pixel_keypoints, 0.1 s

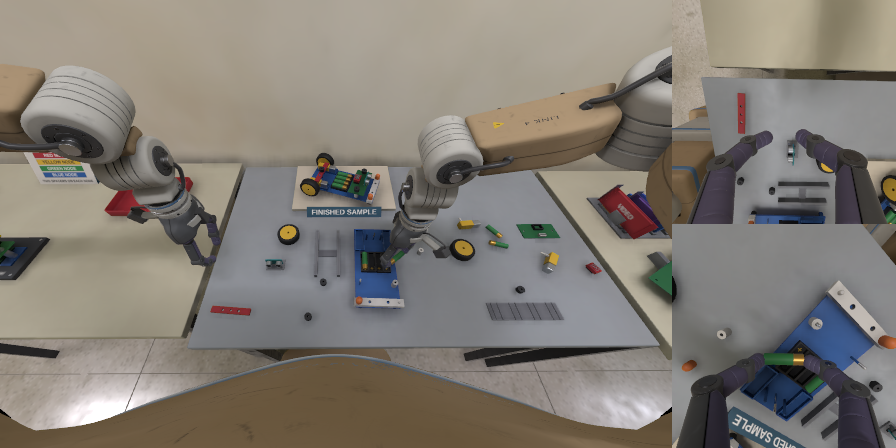R 151 79 563, 0 58 81, -80 49 -36, 43, tips 0 -30 146, 0 30 146. L -268 55 498, 0 57 82, -7 -82 57, 26, tips 0 22 146, 0 -21 147. Base. Head 0 54. Camera 1373, 0 -58 -81

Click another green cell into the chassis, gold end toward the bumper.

R565503499558535499549555498t500516496i500476493 L347486500380524496375548504t500500501i500500500 E501500
